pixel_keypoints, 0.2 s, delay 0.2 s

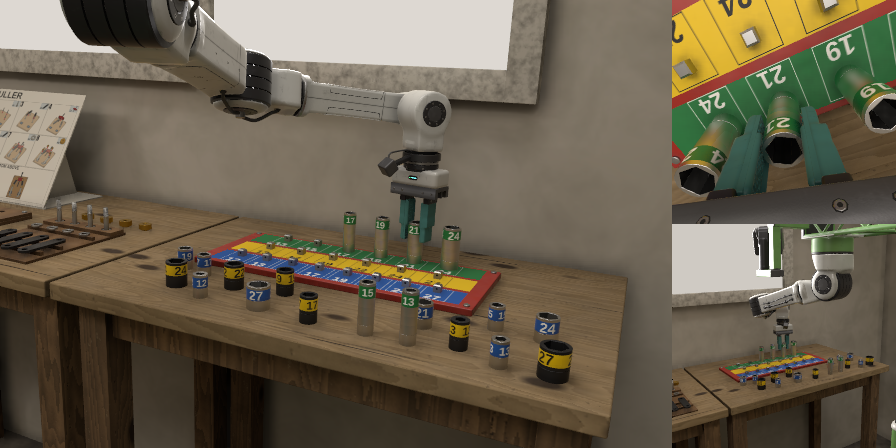R 149 18 1227, -4 97 23, -79 -18 59, 30. Base. Camera 356, 4 -97 -24

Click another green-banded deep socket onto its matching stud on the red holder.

R583417499593516496564507503 B500500500
